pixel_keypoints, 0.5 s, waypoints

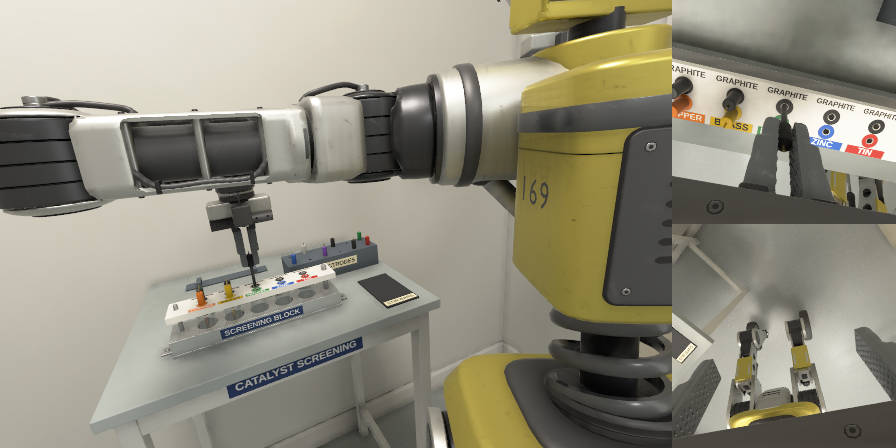R 429 -242 594, 11 96 27, 98 -6 -19, 110. L -169 68 589, 11 96 27, 92 -20 34, 11. Base. Camera 346, -11 -96 -27

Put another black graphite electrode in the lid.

R720214500 L404485515422569512410574516 B500500500
